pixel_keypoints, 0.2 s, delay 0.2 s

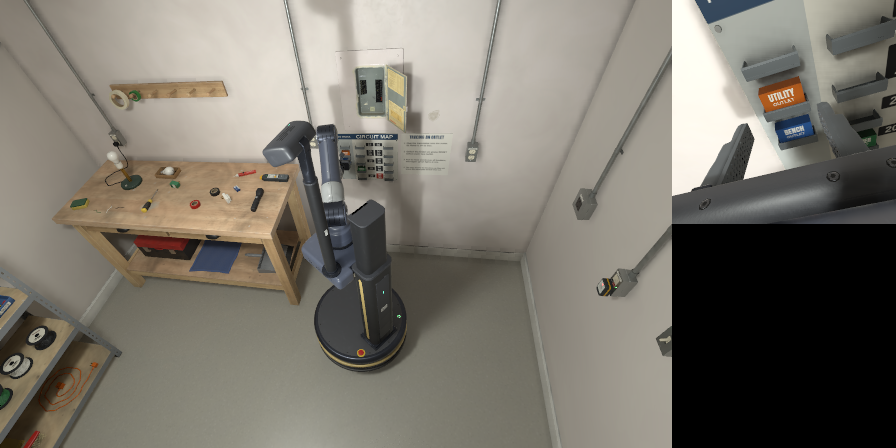R 46 -394 2145, 22 -55 81, 97 6 -22, 66. Base. Camera 2306, -13 -66 -74

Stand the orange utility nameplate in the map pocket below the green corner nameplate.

R503411504501399504515399504 B500500500
